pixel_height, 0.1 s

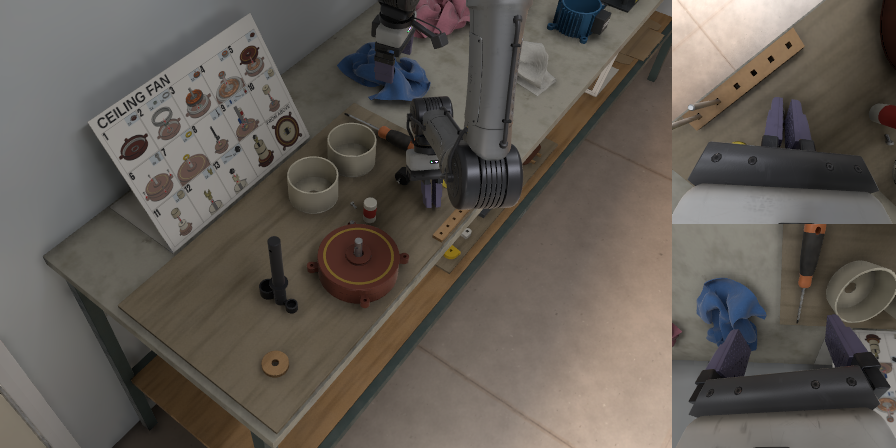R 120 921 1189, 0 100 0, -42 0 -91, 94. L 194 1074 938, 5 86 -51, -100 0 -10, 8. Base. Camera 1105, 0 78 63, 100 0 0

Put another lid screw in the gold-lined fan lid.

R393060185 L431198035501500501492 B500500500
